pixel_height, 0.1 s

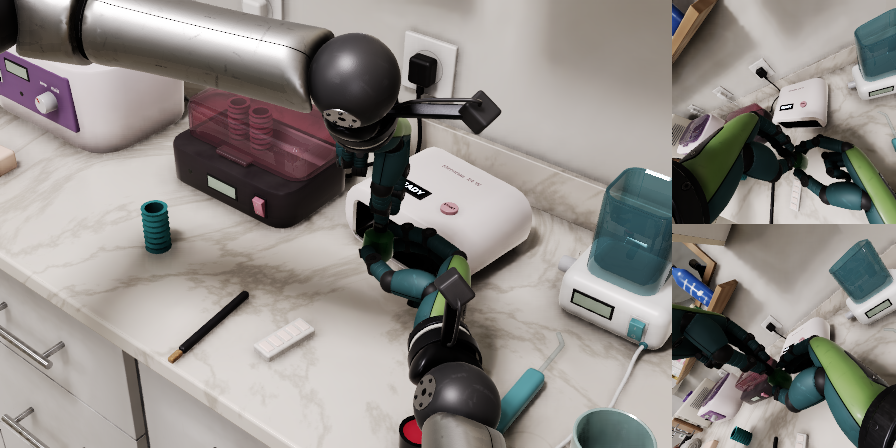R 63 568 738, -66 7 74, 75 0 67, 22, tips 15 28 124, 24 66 126, 6 65 125, -10 42 57, -21 41 52. L 60 522 745, 1 100 1, -21 1 -98, 6, tips 15 -36 124, 24 -55 125, 6 -57 125, -10 -43 56, -22 -42 51. Camera 709, 1 59 81, 100 -2 0

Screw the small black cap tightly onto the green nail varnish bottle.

R382246141500500500485t502525491i498483495m500487494r500500500l500501499 L383206187499549500494t502482493i498511496m500508496r500500500l501501501
